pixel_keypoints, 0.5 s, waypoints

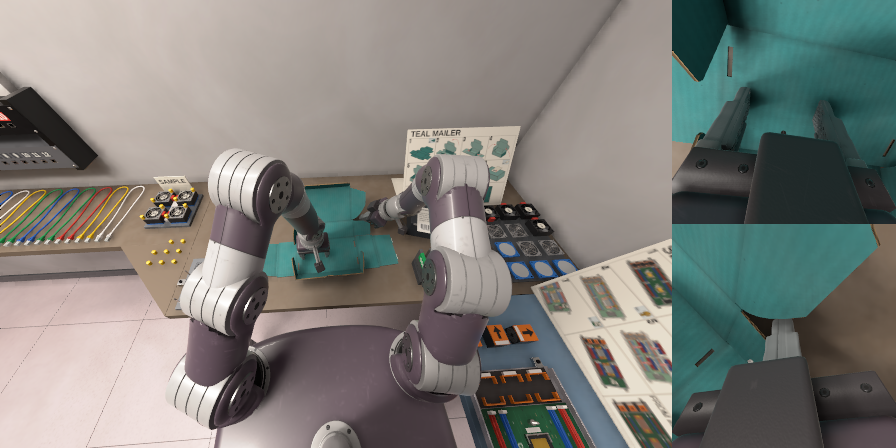R 106 -21 847, -48 17 86, 48 -77 42, 0. L -73 103 775, -2 45 89, 99 -9 7, 70. Base. Head -5 52. Camera 1542, 0 -62 -79

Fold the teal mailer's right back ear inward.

R550500442527511450529504450 L476525507491543506465547506 B500500500
